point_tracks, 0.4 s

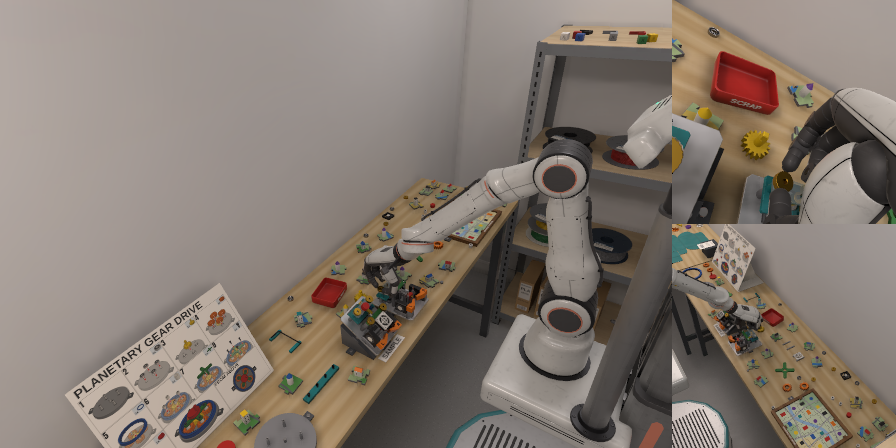R 148 217 1396, 8 84 54, -61 -38 69, 10, tips 24 44 155, 25 89 157, 9 62 104, -14 57 93, -30 55 84. Base. Camera 1004, -8 -84 -54
0: (379.1, 260.3, 1.332)
1: (383.4, 291.6, 1.386)
2: (377.1, 287.1, 1.407)
3: (0.024, 0.044, 0.155)
4: (0.025, 0.089, 0.157)
5: (0.009, 0.062, 0.104)
6: (-0.014, 0.057, 0.093)
7: (-0.030, 0.055, 0.084)
base: (0.000, 0.000, 0.000)

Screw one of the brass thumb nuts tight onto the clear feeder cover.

0: (379.2, 260.1, 1.332)
1: (382.3, 290.7, 1.390)
2: (378.1, 287.7, 1.403)
3: (0.025, 0.049, 0.153)
4: (0.027, 0.079, 0.154)
